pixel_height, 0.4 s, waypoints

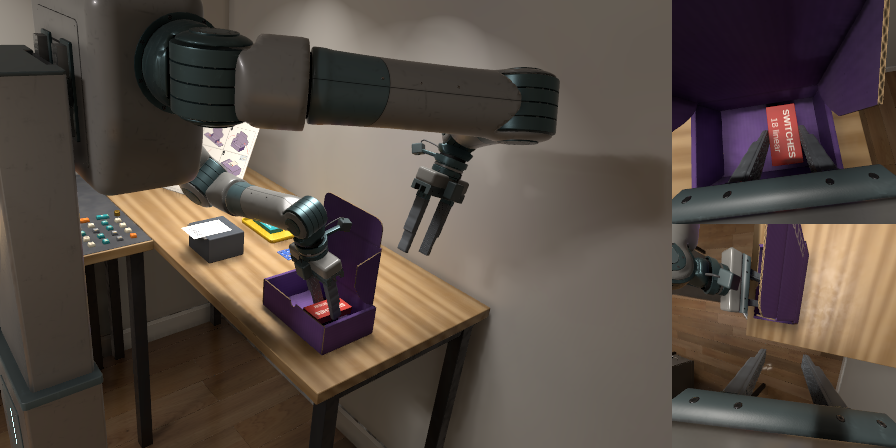R 222 524 1059, -26 94 -22, 73 34 60, 66. L 49 709 1087, 25 94 22, 64 1 -77, 53. Base. Camera 766, 4 42 91, 100 -10 0

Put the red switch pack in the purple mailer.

R415246242500500500500 L324317022500500499499 B500500500
